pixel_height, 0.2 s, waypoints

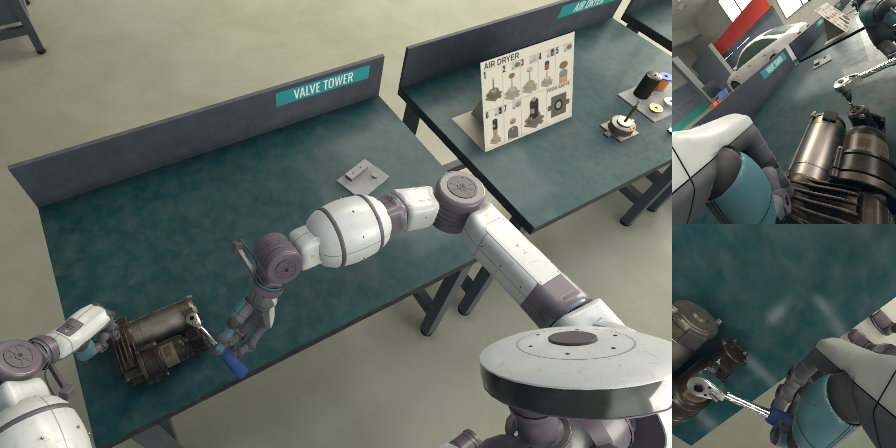R -193 1005 375, -62 32 -71, 33 93 14, 12, tips 21 41 153, 34 71 154, 9 76 154. L -462 1038 410, 6 98 19, -34 20 -92, 0, tips 30 -54 100, 25 -63 154, 8 -54 93. Base. Camera 1134, 4 81 58, 100 -5 0

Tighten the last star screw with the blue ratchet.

R213357127500531501488t514547476i497486494m498471483 L112340074497500501500t500500500i500496501m500500500 B500500500
